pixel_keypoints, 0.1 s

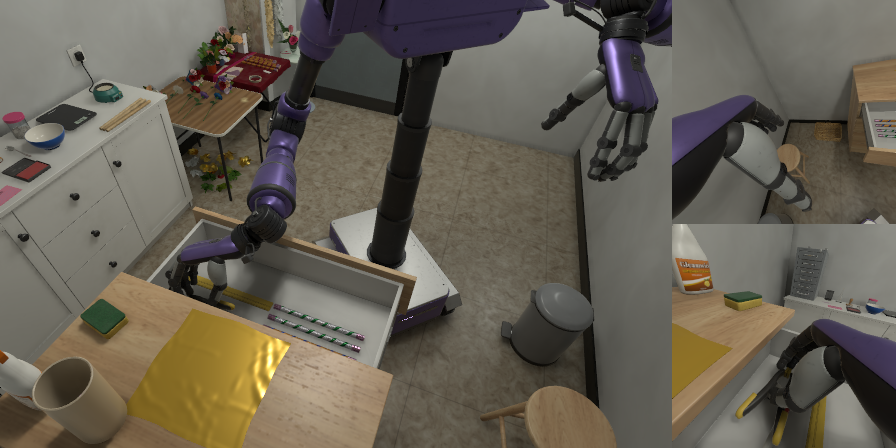R -426 230 1208, -29 91 30, -95 -32 4, 56, tips 28 38 217, 36 111 217, 7 131 221, -22 117 213, -48 120 191. L 581 -193 992, -28 69 67, -23 -72 65, 168, tips 26 19 216, 37 -182 218, 7 -183 219, -22 -184 213, -49 -181 180. Camera 1118, 4 -70 -72

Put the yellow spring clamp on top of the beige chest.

R366553490368611491349601489t499515497i500501500m500485496r500500500l500500500 L769316500t500500500i500500500m500500500
